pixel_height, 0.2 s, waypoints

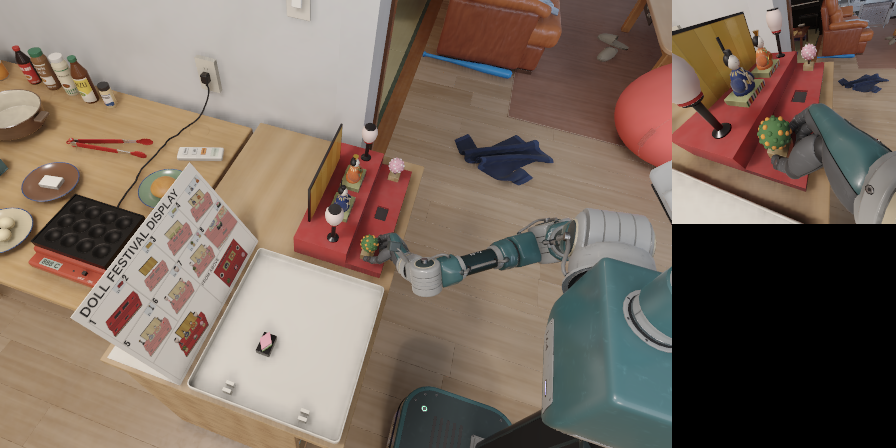R 140 960 610, -67 71 22, 32 1 95, 17, tips 15 25 124, 15 68 125, 6 45 62, -10 42 56, -22 42 51. Base. Camera 1004, 4 81 59, 100 -5 0

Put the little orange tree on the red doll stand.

R368251040500500500485t501517495i502483495m500500500r500499501l500500500
